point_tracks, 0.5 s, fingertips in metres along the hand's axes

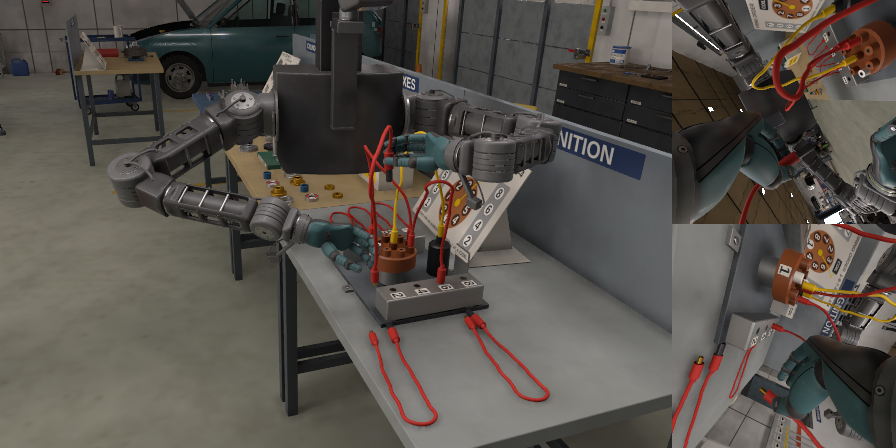R 58 85 1184, 63 55 -54, 74 -23 63, 25, tips 15 27 124, 21 66 126, 4 67 125, -13 68 122. L 110 -131 1152, -98 4 22, -18 38 -90, 9, tips 16 -36 123, 22 -60 125, 4 -60 125, -13 -56 122. Base. Camera 1500, 2 -92 -39
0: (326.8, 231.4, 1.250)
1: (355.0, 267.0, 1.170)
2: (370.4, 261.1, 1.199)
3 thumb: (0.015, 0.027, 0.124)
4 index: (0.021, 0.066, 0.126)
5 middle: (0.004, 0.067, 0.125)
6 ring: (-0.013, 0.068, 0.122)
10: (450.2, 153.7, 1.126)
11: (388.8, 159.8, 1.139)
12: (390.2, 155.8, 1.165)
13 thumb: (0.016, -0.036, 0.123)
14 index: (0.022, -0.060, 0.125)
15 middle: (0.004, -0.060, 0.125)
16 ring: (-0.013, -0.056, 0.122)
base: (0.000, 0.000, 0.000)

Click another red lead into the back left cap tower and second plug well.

0: (318.8, 238.6, 1.228)
1: (357.1, 271.3, 1.161)
2: (369.5, 262.4, 1.194)
6 ring: (-0.013, 0.067, 0.122)
10: (450.3, 153.6, 1.126)
11: (389.1, 159.1, 1.143)
12: (390.1, 156.3, 1.161)
13 thumb: (0.017, -0.054, 0.116)
14 index: (0.020, -0.048, 0.121)
15 middle: (0.004, -0.055, 0.123)
16 ring: (-0.013, -0.055, 0.122)
